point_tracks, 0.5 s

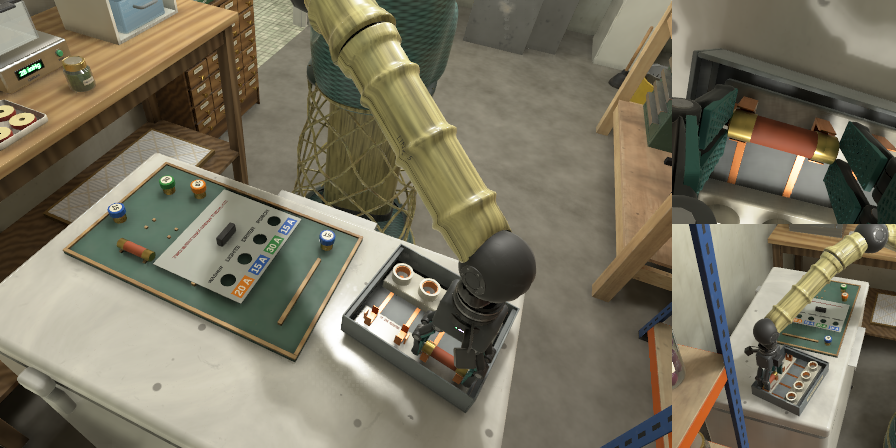R 176 206 694, -7 67 73, -82 -46 35, 75. Base. Camera 694, 7 -68 -73
0: (468.6, 313.4, 0.606)
1: (474.7, 370.6, 0.677)
2: (419.9, 336.7, 0.710)
base: (0.000, 0.000, 0.000)

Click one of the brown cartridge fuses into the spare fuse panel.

0: (465.3, 319.4, 0.617)
1: (465.8, 371.4, 0.692)
2: (423.1, 344.7, 0.719)
